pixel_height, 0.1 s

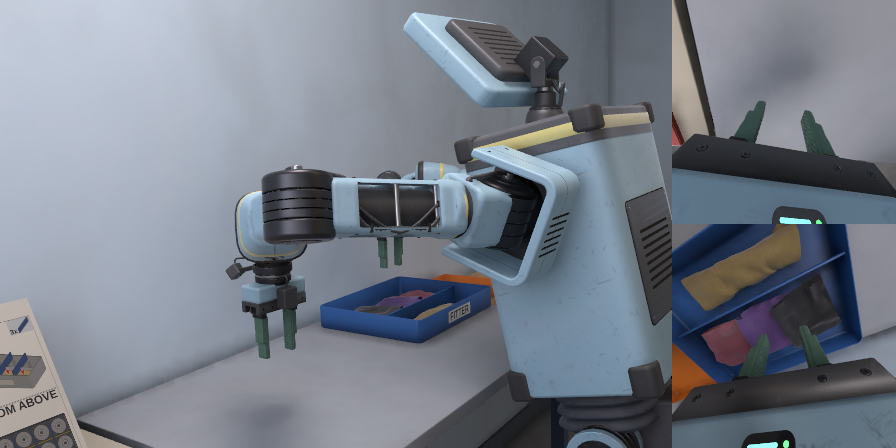R 128 373 1878, -1 100 -3, -75 -3 -66, 43. L -123 390 1240, 0 100 0, 69 0 73, 51. Base. Camera 534, -1 14 99, 100 5 0

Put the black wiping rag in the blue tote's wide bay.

R392262162500499500506 L278345146500500500505 B500500500
